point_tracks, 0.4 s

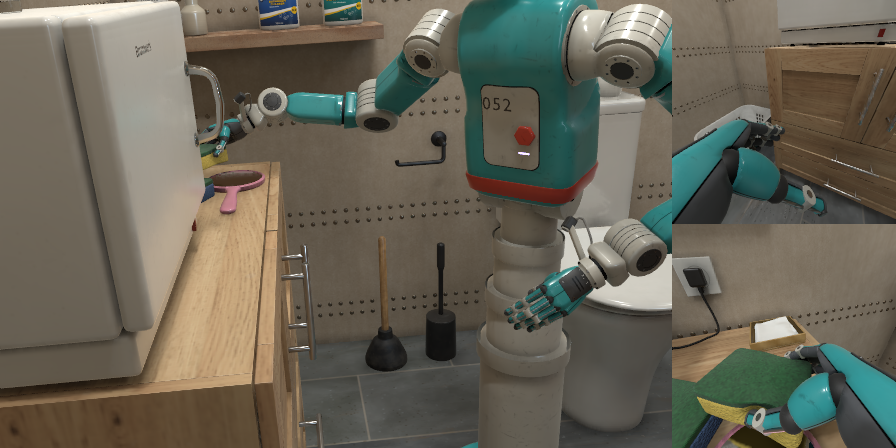R -251 -137 1210, -43 79 -44, -84 -15 53, 49, tips 12 -2 82, 14 57 82, 2 58 82, -9 54 80, -18 54 72. L 259 110 880, -59 45 67, 61 -30 74, 63, tips 10 8 81, 14 -69 82, 3 -70 83, -8 -70 80, -19 -69 68. Camera 1154, -6 -93 -36
0: (234.6, 106.9, 1.264)
1: (216.8, 153.0, 1.192)
2: (190.4, 149.6, 1.229)
3: (0.012, -0.002, 0.082)
4: (0.014, 0.057, 0.082)
5: (0.002, 0.058, 0.082)
6: (-0.009, 0.054, 0.080)
7: (-0.018, 0.054, 0.072)
10: (596.5, 267.3, 0.799)
11: (532.8, 290.8, 0.910)
12: (509.2, 314.1, 0.849)
13: (0.010, 0.008, 0.081)
14: (0.014, -0.069, 0.082)
15: (0.003, -0.070, 0.083)
16: (-0.008, -0.070, 0.080)
17: (-0.019, -0.069, 0.068)

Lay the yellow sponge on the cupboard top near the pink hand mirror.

0: (222.9, 121.6, 1.287)
1: (201.4, 168.2, 1.222)
2: (182.1, 165.2, 1.252)
3: (0.010, 0.002, 0.082)
4: (0.014, 0.055, 0.082)
5: (0.002, 0.057, 0.082)
6: (-0.008, 0.052, 0.080)
7: (-0.018, 0.053, 0.072)
10: (596.5, 267.4, 0.800)
11: (532.7, 290.8, 0.911)
12: (509.1, 314.0, 0.849)
